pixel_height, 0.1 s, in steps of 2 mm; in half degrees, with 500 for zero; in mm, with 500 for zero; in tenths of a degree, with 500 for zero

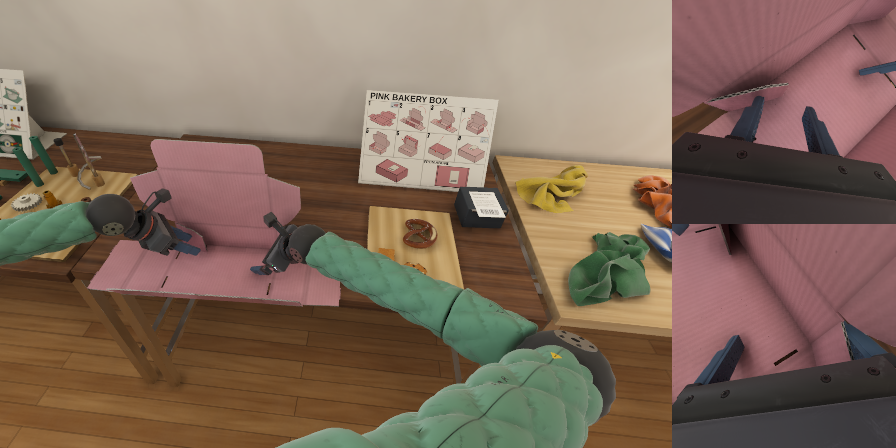R -157 714 657, -56 66 50, 43 -28 86, 109. L -352 685 650, 49 79 37, 60 0 -80, 50. Base. Camera 1528, 2 68 73, 100 -3 0

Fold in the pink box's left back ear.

R268253401502500497501 L197238421498488503499 B500500500
